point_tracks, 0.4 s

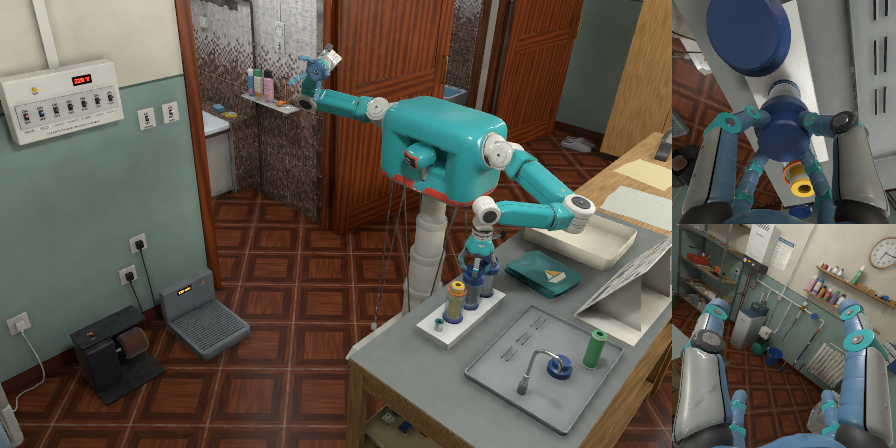R -94 -491 1860, -32 54 -77, -89 10 44, 126, tips 0 -73 123, 72 0 123, 0 72 123, -72 0 123. L 435 143 1720, -2 85 53, 96 16 -23, 42, tips 0 27 123, 27 0 123, 0 -28 123, -28 0 122. Base. Camera 1996, 2 -85 -52
0: (319.5, 66.3, 1.953)
1: (326.3, 73.1, 1.827)
2: (288.7, 82.3, 1.892)
3: (0.000, -0.073, 0.123)
4: (0.072, 0.000, 0.123)
5: (0.000, 0.072, 0.123)
6: (-0.072, 0.000, 0.123)
10: (480.3, 236.6, 1.657)
11: (484.4, 270.6, 1.712)
12: (464.3, 267.0, 1.727)
13: (0.000, 0.027, 0.123)
14: (0.027, 0.000, 0.123)
15: (0.000, -0.028, 0.123)
16: (-0.028, 0.000, 0.122)
base: (0.000, 0.000, 0.000)

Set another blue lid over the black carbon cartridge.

0: (319.4, 66.3, 1.953)
1: (326.3, 73.1, 1.827)
2: (288.7, 82.3, 1.892)
10: (479.8, 238.3, 1.659)
11: (480.8, 273.0, 1.711)
12: (466.6, 267.6, 1.733)
13: (0.000, 0.008, 0.114)
14: (0.001, 0.000, 0.110)
15: (-0.002, -0.001, 0.111)
16: (-0.001, 0.000, 0.110)
